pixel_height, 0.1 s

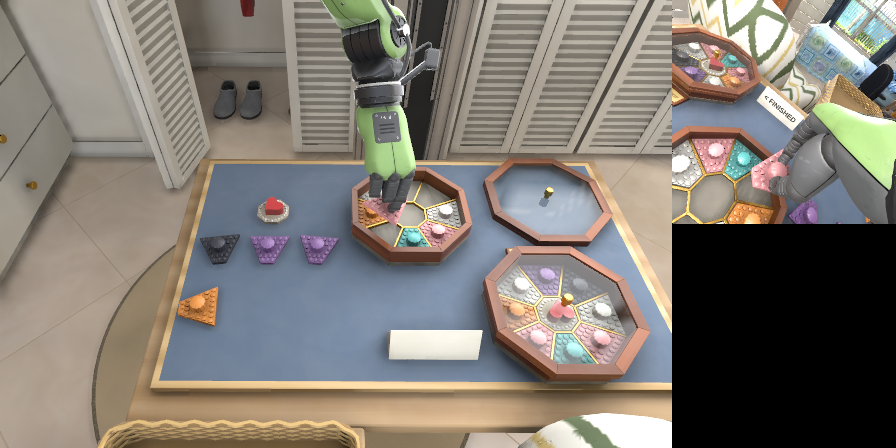R 84 492 480, 0 100 2, 15 2 -99, 8, tips 15 29 124, 15 60 126, 6 45 63, -10 43 56. Base. Camera 604, 1 75 66, 100 -1 0

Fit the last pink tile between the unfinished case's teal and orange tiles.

R388206091500500500492t501511497i502489497m500500500r500499501 B500500500
